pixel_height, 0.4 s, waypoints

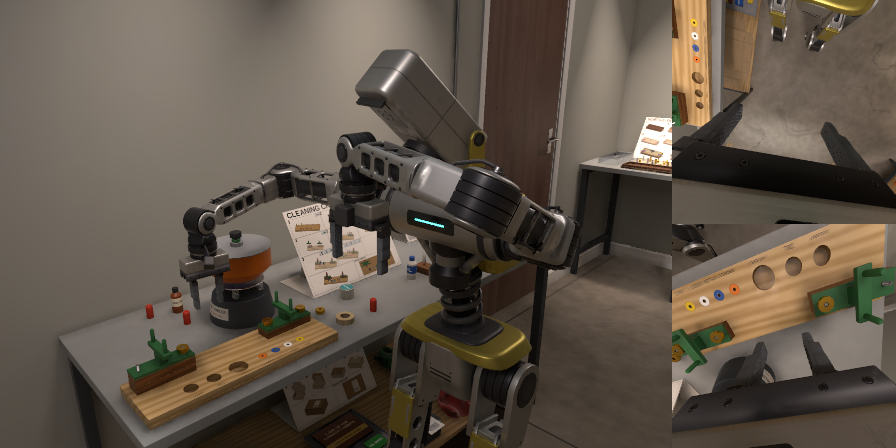R -336 588 1212, -1 100 0, -81 0 -59, 50. L 33 380 946, 0 100 0, 68 0 -74, 110. Base. Camera 773, -1 31 95, 100 3 0

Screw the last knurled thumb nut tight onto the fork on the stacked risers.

R215292195500489499500 L358258392500500500500
